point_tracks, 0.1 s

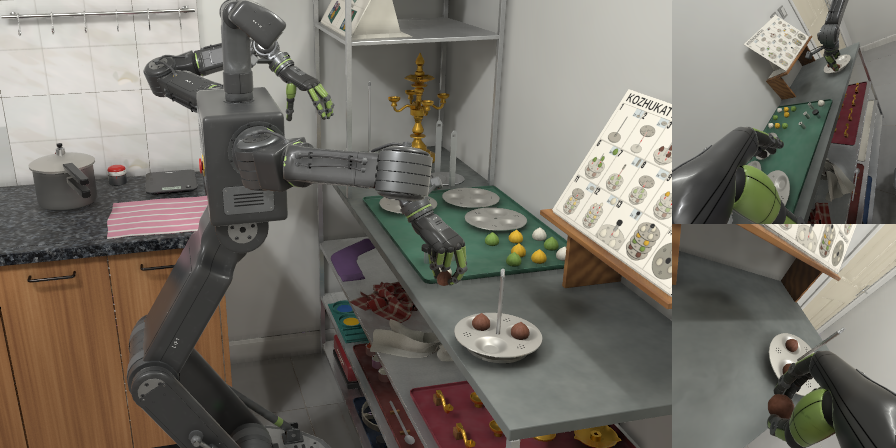R 235 110 1605, 3 94 35, 75 21 -63, 23, tips 16 26 124, 23 63 125, 6 65 125, -10 42 56, -22 41 51. L -79 -295 2045, 15 95 29, -85 -3 53, 96, tips 15 12 123, 21 -106 124, 4 -106 125, -13 -107 122, -28 -104 102. Base. Camera 800, -1 -93 -37
0: (446.0, 222.0, 1.563)
1: (436.6, 272.0, 1.618)
2: (453.5, 277.0, 1.591)
3: (0.016, 0.026, 0.124)
4: (0.023, 0.063, 0.125)
5: (0.006, 0.065, 0.125)
6: (-0.010, 0.042, 0.056)
7: (-0.022, 0.041, 0.051)
10: (298.7, 70.7, 2.010)
11: (288.5, 116.0, 2.075)
12: (323.8, 113.8, 2.014)
13: (0.015, 0.012, 0.123)
14: (0.021, -0.106, 0.124)
15: (0.004, -0.106, 0.125)
16: (-0.013, -0.107, 0.122)
17: (-0.028, -0.104, 0.102)
base: (0.000, 0.000, 0.000)

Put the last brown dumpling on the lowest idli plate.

0: (450.6, 230.9, 1.514)
1: (443.7, 283.1, 1.565)
2: (455.3, 286.5, 1.547)
3: (0.016, 0.036, 0.122)
4: (0.023, 0.057, 0.123)
5: (0.006, 0.061, 0.123)
6: (-0.011, 0.043, 0.056)
7: (-0.021, 0.041, 0.052)
10: (298.6, 70.7, 2.009)
11: (288.4, 115.9, 2.075)
12: (323.7, 113.8, 2.014)
